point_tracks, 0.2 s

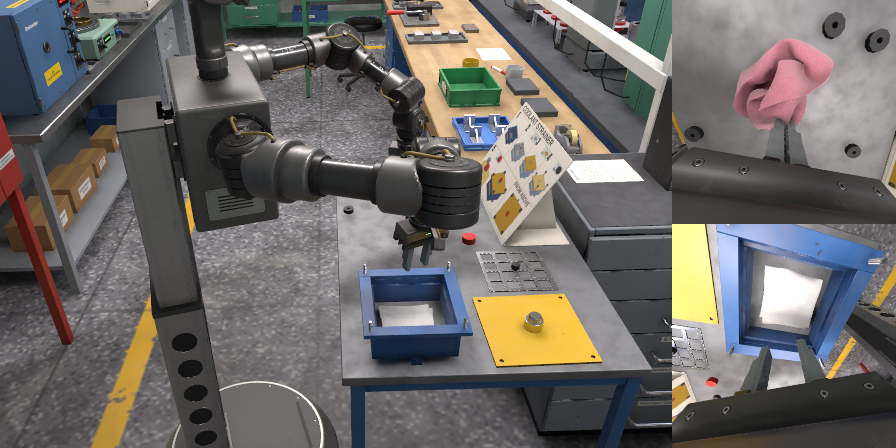R 178 85 1318, -5 75 66, -90 25 -35, 36. L 220 -136 1826, 5 81 58, 96 12 -25, 3. Base. Camera 1814, -3 -84 -54
0: (422.6, 220.6, 1.238)
1: (425.4, 257.4, 1.328)
2: (403.9, 264.3, 1.308)
10: (407.1, 144.6, 1.756)
11: (409.8, 179.4, 1.823)
12: (402.5, 178.6, 1.829)
base: (0.000, 0.000, 0.000)

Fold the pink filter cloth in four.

0: (422.6, 220.7, 1.238)
1: (425.3, 257.5, 1.328)
2: (403.9, 264.4, 1.308)
10: (404.9, 130.1, 1.737)
11: (408.7, 165.8, 1.803)
12: (403.5, 163.9, 1.815)
